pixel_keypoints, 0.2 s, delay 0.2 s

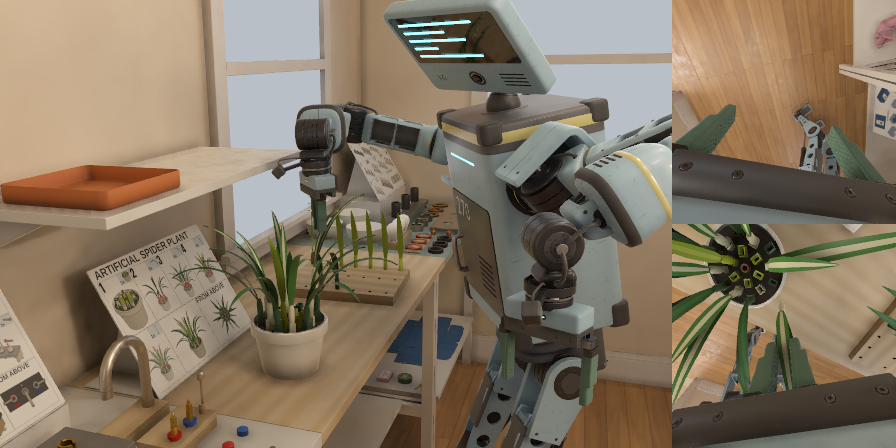R -36 3 1546, 7 96 26, -36 -22 91, 15. L 299 226 969, 3 97 22, -70 -14 70, 110. Base. Camera 686, -2 -97 -24

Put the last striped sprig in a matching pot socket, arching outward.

R471432471478513475472510470 L710615500
